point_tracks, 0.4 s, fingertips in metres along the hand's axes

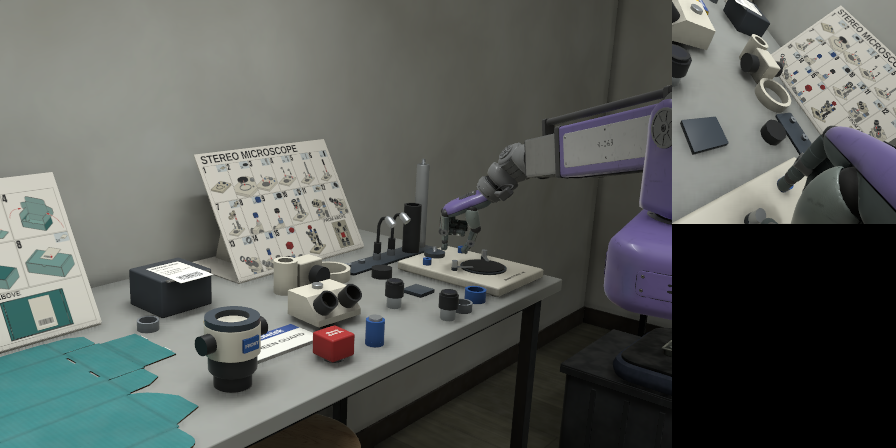R 265 49 1674, -7 96 28, -97 -13 22, 13, tips 15 25 122, 15 70 123, 6 36 87, -9 32 79, -18 32 70. Base. Camera 530, 3 -97 -24
0: (459.9, 192.9, 1.641)
1: (461.1, 246.0, 1.671)
2: (446.3, 244.0, 1.678)
3 thumb: (0.015, 0.025, 0.122)
4 index: (0.015, 0.070, 0.123)
5 middle: (0.006, 0.036, 0.087)
6 ring: (-0.009, 0.032, 0.079)
7 little: (-0.018, 0.032, 0.070)
base: (0.000, 0.000, 0.000)

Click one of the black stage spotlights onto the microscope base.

0: (456.5, 191.6, 1.627)
1: (458.4, 243.6, 1.667)
2: (443.8, 241.4, 1.676)
6 ring: (-0.009, 0.032, 0.078)
7 little: (-0.018, 0.033, 0.070)
